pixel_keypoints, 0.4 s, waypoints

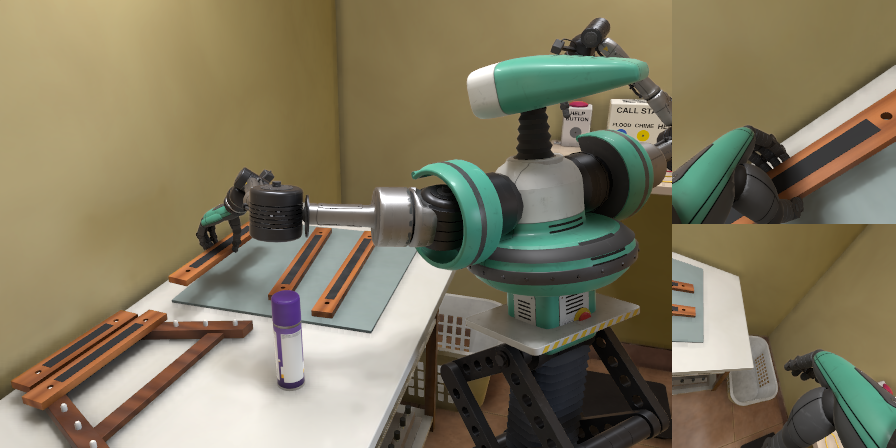R 548 -294 1588, 3 93 36, -49 -30 82, 96, tips 15 -12 123, 21 106 124, 4 106 125, -13 107 122, -28 104 102. L -281 51 1544, 0 87 48, 91 20 -36, 44, tips 15 -16 124, 21 -74 125, 4 -74 126, -13 -74 122, -27 -71 109. Base. Camera 698, -3 -93 -36

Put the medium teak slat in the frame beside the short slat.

R714258500728334500693324500 L363487433376558438358550435t500481497i500510498m500506499r500502500l500500500 B500500500
